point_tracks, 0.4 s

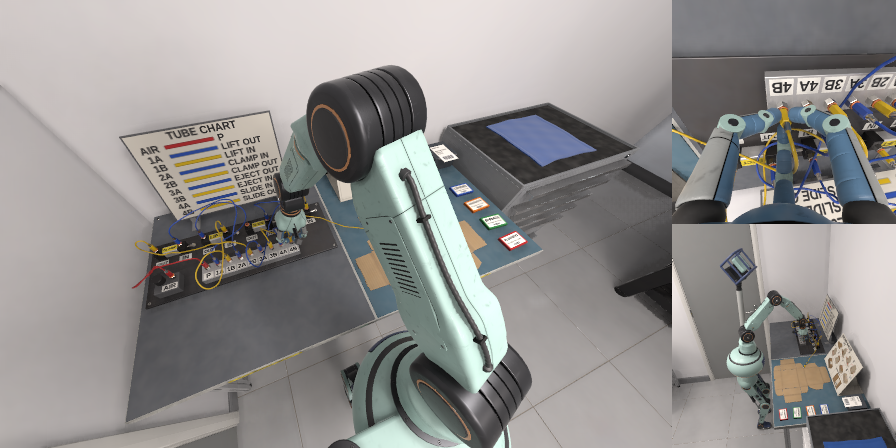R -156 44 769, -17 57 80, -97 -23 -4, 11, tips 0 -12 146, 12 7 146, -12 7 147. Base. Head -20 53. Camera 709, 0 -60 -80
0: (289.8, 214.9, 0.672)
1: (293.9, 236.9, 0.769)
2: (285.1, 234.9, 0.768)
3: (0.000, -0.012, 0.146)
4: (0.012, 0.007, 0.146)
5: (-0.012, 0.007, 0.147)
base: (0.000, 0.000, 0.000)
head: (-0.350, 0.926)

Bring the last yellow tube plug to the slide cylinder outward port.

0: (288.9, 212.3, 0.661)
1: (295.7, 235.6, 0.759)
2: (281.8, 232.4, 0.757)
3: (0.000, -0.022, 0.147)
4: (0.019, 0.011, 0.146)
5: (-0.019, 0.011, 0.146)
